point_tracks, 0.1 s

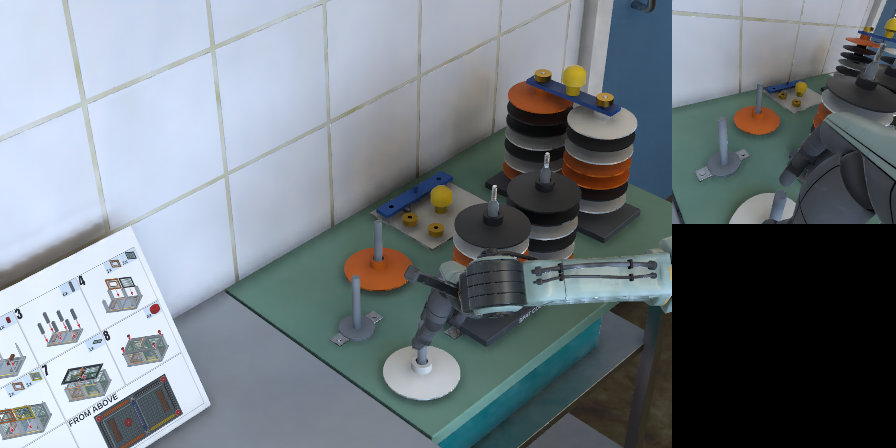R 134 154 1668, -38 67 63, 27 -58 77, 25, tips 20 26 148, 20 86 150, 8 52 90, -13 48 79. Base. Camera 1213, -3 -81 -59
0: (459.8, 273.9, 1.592)
1: (420.7, 335.0, 1.650)
2: (426.7, 315.7, 1.685)
3: (0.020, 0.026, 0.148)
4: (0.020, 0.086, 0.150)
5: (0.008, 0.052, 0.090)
6: (-0.013, 0.048, 0.079)
base: (0.000, 0.000, 0.000)

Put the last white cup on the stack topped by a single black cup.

0: (458.4, 290.5, 1.607)
1: (419.5, 349.1, 1.668)
2: (427.2, 330.2, 1.702)
3: (0.020, 0.025, 0.148)
5: (0.008, 0.053, 0.089)
